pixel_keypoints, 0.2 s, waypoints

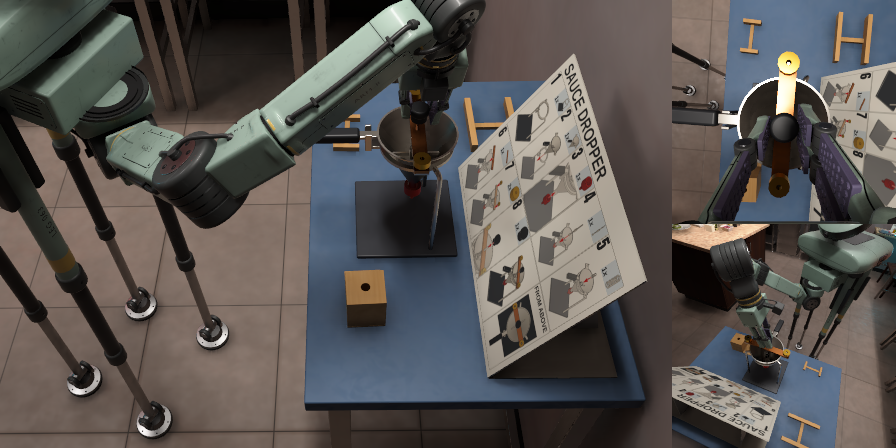R 123 -171 1027, 0 33 95, 100 -7 3, 27. Base. Camera 1859, -3 -61 -79

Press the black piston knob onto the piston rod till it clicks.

R593260502570327502596325501 B500500500
